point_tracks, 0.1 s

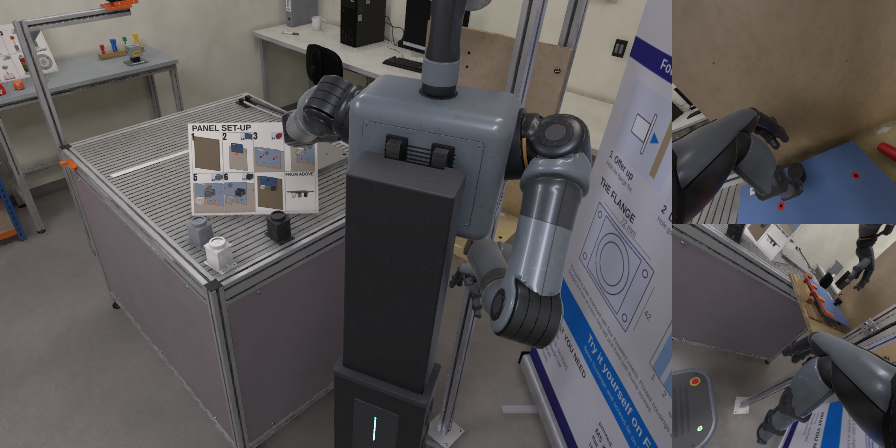R 338 190 1321, 0 83 56, -26 -54 80, 96, tips 17 -13 122, 29 106 123, 6 107 125, -18 107 121. L 304 -227 1691, 29 83 48, -62 55 -57, 57, tips 17 -10 124, 27 -84 125, 6 -83 125, -13 -40 67. Base. Camera 1854, 0 -82 -57
0: (472.6, 259.9, 1.253)
1: (476.5, 311.5, 1.274)
2: (455.5, 282.0, 1.367)
3: (0.017, -0.013, 0.122)
4: (0.029, 0.106, 0.123)
5: (0.006, 0.107, 0.125)
6: (-0.018, 0.107, 0.121)
10: (419.1, 121.0, 1.633)
11: (420.6, 160.0, 1.669)
12: (432.5, 149.1, 1.713)
13: (0.017, -0.010, 0.124)
14: (0.027, -0.084, 0.125)
15: (0.006, -0.083, 0.125)
16: (-0.013, -0.040, 0.067)
base: (0.000, 0.000, 0.000)

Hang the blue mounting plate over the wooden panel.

0: (472.5, 259.8, 1.253)
1: (476.4, 311.5, 1.275)
2: (455.4, 282.0, 1.367)
10: (421.1, 126.4, 1.661)
11: (420.8, 165.2, 1.687)
12: (433.5, 156.5, 1.733)
16: (-0.013, -0.040, 0.066)
